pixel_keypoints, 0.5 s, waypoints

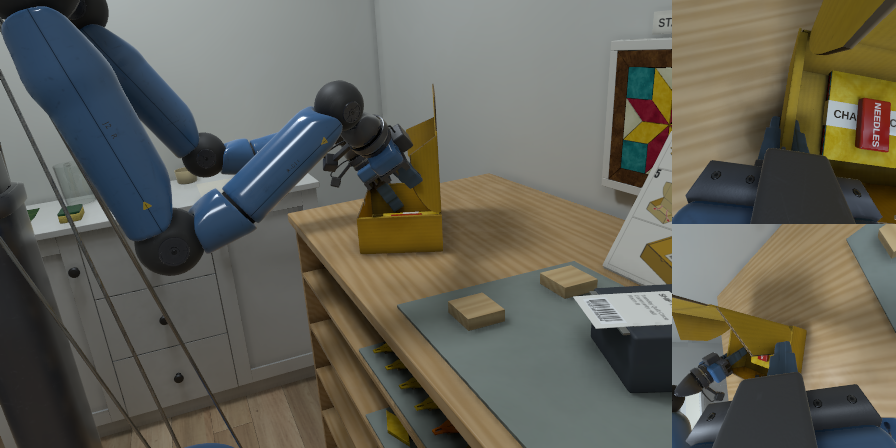R 138 -82 941, 60 43 68, 21 72 -66, 0. L 147 -50 1265, 61 77 19, -17 35 -92, 14. Base. Camera 419, -10 -94 -33

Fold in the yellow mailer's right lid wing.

R555379585585424578588434579 L531417504560478505560473500 B500500500
